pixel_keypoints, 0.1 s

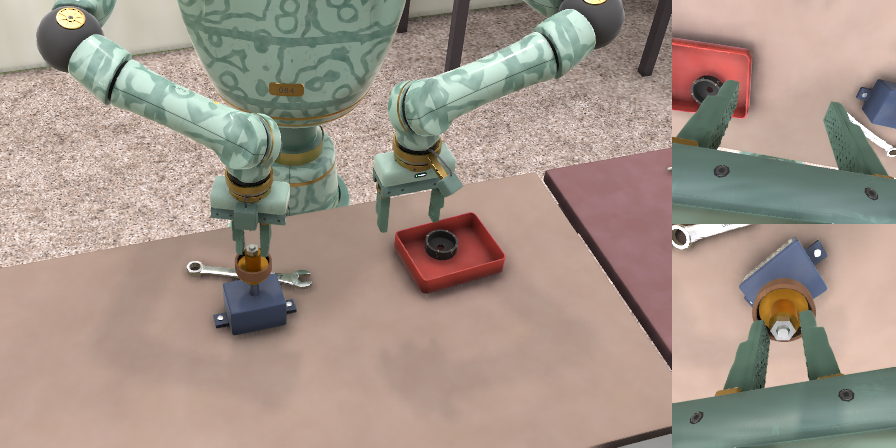R -129 34 1434, -3 72 69, 99 10 -6, 27. L 111 -10 1415, -3 72 69, -96 18 -23, 73. Base. Camera 1192, 3 -72 -70

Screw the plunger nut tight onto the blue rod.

R414445499401536494430526505 L578399500543497500599481500 B500500500
